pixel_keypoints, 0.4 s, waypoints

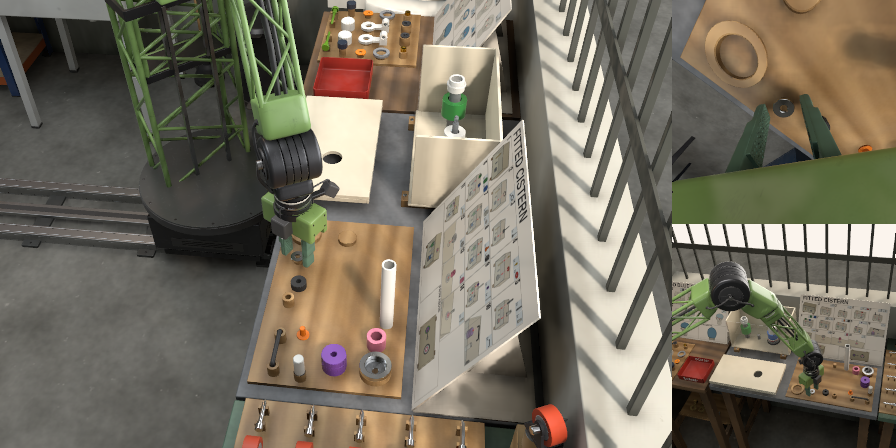R -71 62 1345, 2 70 71, 79 42 -44, 40. Base. Camera 1819, -2 -70 -71

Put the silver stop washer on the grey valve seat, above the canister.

R457482503449541503474562503
